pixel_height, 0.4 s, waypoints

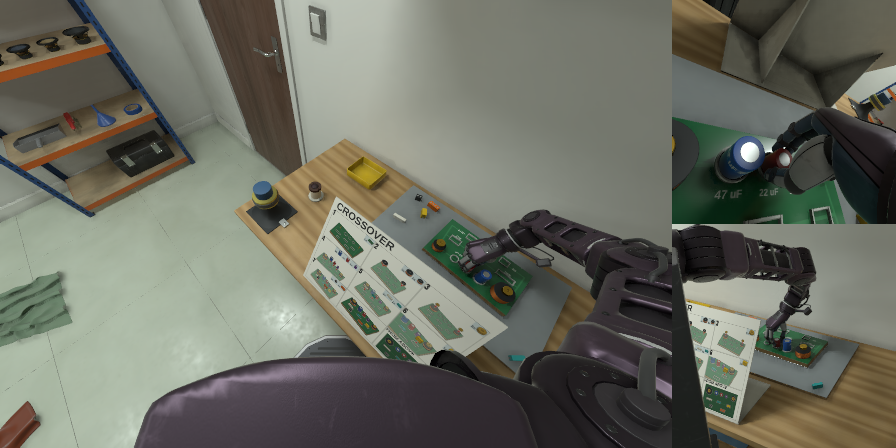R 398 638 256, 0 100 0, -98 0 -19, 18, tips 14 22 105, 20 52 106, 6 53 106, -9 37 47, -19 35 42. Base. Camera 694, 0 84 54, 100 0 0

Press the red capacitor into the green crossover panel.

R469265059500500500517t500490499i500513499m501512499r500498503l501499503 B500500500
